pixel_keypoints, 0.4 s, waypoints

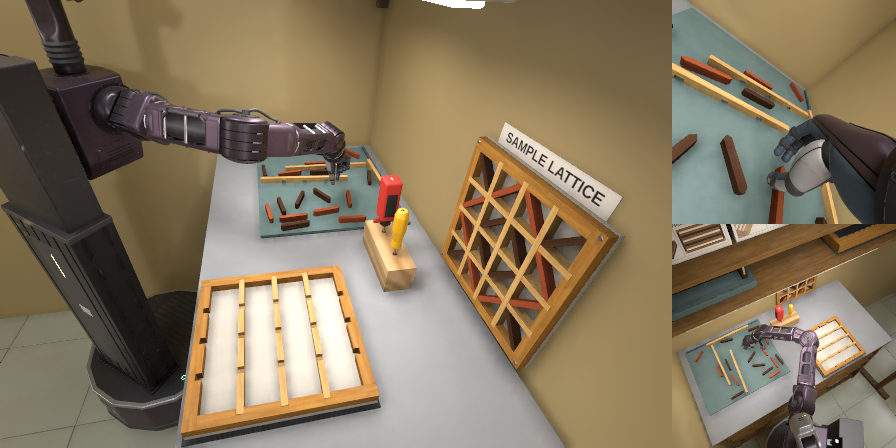R -6 -140 1047, 0 79 61, 25 -60 76, 19, tips 12 23 105, 20 54 105, 6 55 105, -8 34 55, -18 32 50. Base. Camera 614, 5 -79 -61

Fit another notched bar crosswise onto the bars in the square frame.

R499348632498401628497394619t500500500i500499500m500500500r500500500l501500500 B500500500
